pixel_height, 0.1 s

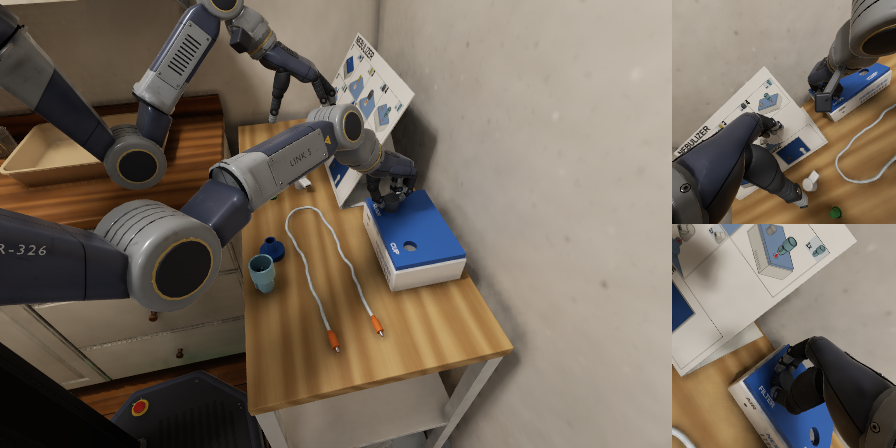R 100 455 547, 11 99 -2, 82 -8 57, 23, tips 16 27 124, 25 62 124, 5 68 125, -10 43 56, -22 42 51. L -75 327 660, 0 100 0, -98 0 -17, 96, tips 15 12 123, 21 -106 124, 4 -106 125, -13 -107 122, -28 -104 102. Base. Camera 549, -1 69 72, 100 2 0

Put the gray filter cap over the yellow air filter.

R388198094500500500504t500497500i500503500m500502500r500499500l500500500 L301114222 B500500500
